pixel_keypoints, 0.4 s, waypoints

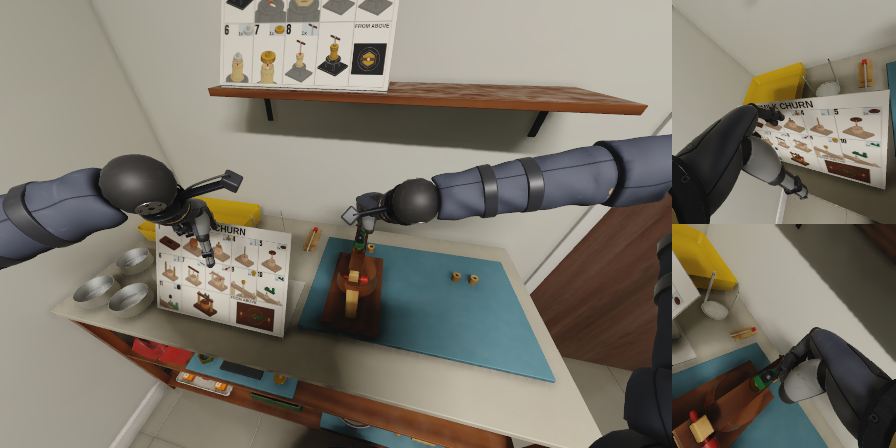R 68 11 562, -6 63 78, -30 -75 58, 0, tips 28 52 84, 17 53 126, 5 44 79, -10 41 75, -23 39 70. L -270 39 480, 0 78 63, 41 57 -71, 96, tips 15 13 123, 24 -106 124, 6 -106 125, -10 -40 66, -21 -39 59. Base. Camera 648, 0 -78 -63

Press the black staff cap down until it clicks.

R535454503t493493496i500495499m501499496r500499492l502500490 Lt500500500i500501500m500500500r500500500l500500500 B500500500
